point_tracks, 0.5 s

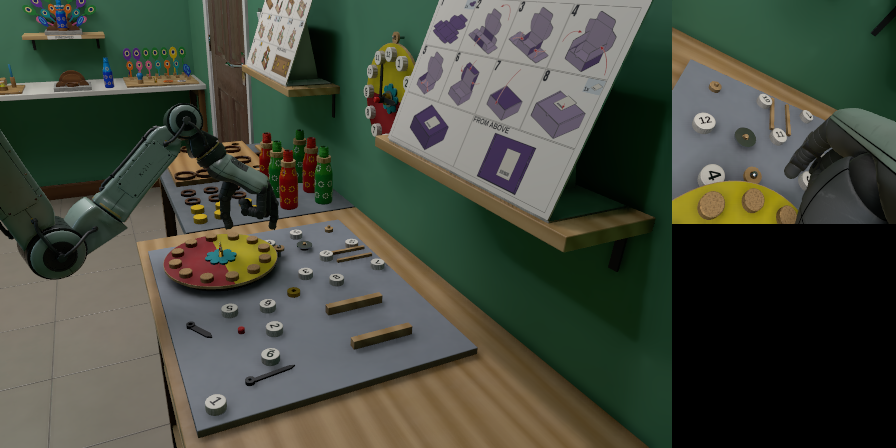R -193 -4 1196, -3 91 41, 100 1 3, 51, tips 19 9 148, 20 107 150, 8 52 90, -13 49 80. Base. Camera 610, 2 -91 -42
0: (246.7, 170.3, 1.147)
1: (233.1, 221.0, 1.195)
2: (264.9, 221.4, 1.197)
3: (0.019, 0.009, 0.148)
4: (0.020, 0.107, 0.150)
5: (0.008, 0.052, 0.090)
6: (-0.013, 0.049, 0.080)
base: (0.000, 0.000, 0.000)

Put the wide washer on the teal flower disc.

0: (283.3, 175.6, 1.190)
1: (273.6, 224.3, 1.239)
2: (295.0, 224.6, 1.240)
3: (0.022, 0.023, 0.129)
4: (0.021, 0.091, 0.132)
